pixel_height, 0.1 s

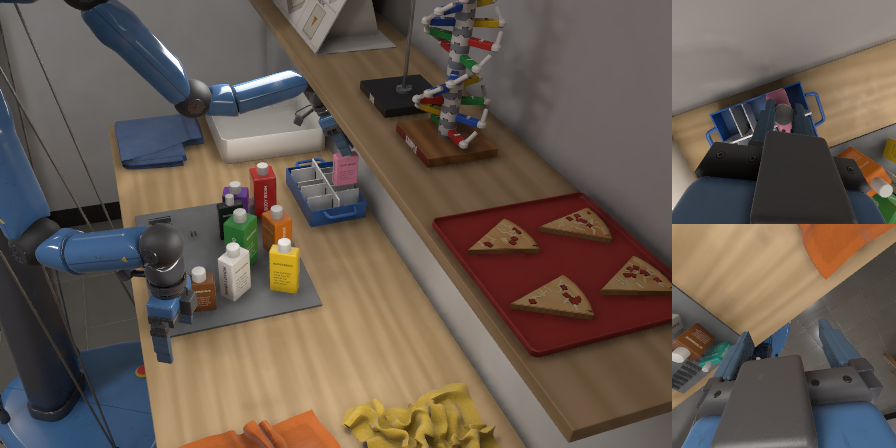R -270 939 896, 0 100 0, -18 0 -98, 94. L 67 933 1628, 45 89 -8, -17 0 -99, 26. Base. Camera 1133, 2 59 81, 100 -4 0

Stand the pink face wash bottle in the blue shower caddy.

R174336195 L345150192501500500474 B500500500
